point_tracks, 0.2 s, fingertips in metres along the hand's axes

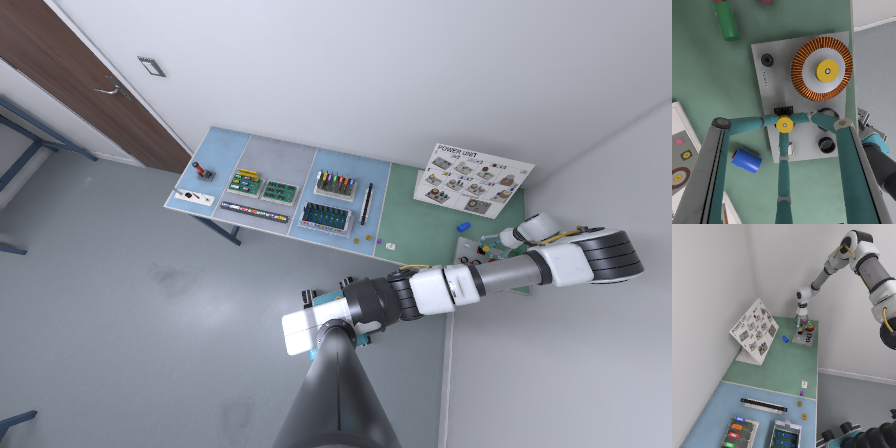R 696 113 1035, 0 36 93, -85 49 -19, 20, tips 0 -15 199, 15 9 199, -15 9 199. Base. Camera 1926, -1 -36 -93
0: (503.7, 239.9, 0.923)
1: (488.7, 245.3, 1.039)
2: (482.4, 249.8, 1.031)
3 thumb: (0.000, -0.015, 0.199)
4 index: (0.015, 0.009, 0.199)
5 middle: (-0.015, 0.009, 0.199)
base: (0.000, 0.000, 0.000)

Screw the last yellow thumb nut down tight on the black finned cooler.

0: (503.9, 239.9, 0.923)
1: (488.0, 246.7, 1.036)
2: (483.2, 248.3, 1.033)
3 thumb: (0.000, -0.005, 0.196)
4 index: (-0.001, 0.001, 0.193)
5 middle: (-0.001, 0.000, 0.194)
